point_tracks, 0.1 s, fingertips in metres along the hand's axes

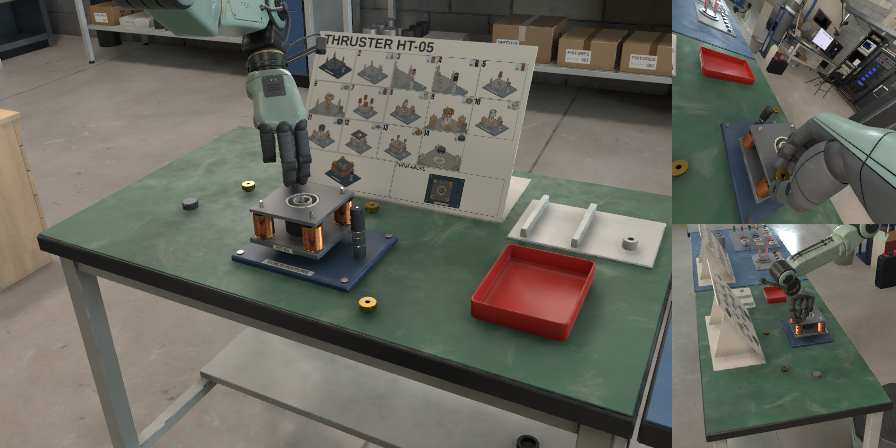R -69 -86 1126, 6 88 47, 18 46 -87, 16, tips 21 38 149, 31 72 149, 8 75 150, -14 51 67. Base. Camera 565, -5 -88 -47
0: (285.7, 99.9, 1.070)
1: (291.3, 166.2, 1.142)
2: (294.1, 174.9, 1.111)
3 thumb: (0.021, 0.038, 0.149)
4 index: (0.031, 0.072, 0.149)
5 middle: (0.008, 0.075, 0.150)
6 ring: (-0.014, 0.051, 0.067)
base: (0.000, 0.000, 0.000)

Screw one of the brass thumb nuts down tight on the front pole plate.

0: (284.6, 100.4, 1.069)
1: (289.5, 166.7, 1.142)
2: (292.6, 175.5, 1.110)
3 thumb: (0.021, 0.038, 0.148)
4 index: (0.031, 0.073, 0.149)
5 middle: (0.008, 0.075, 0.149)
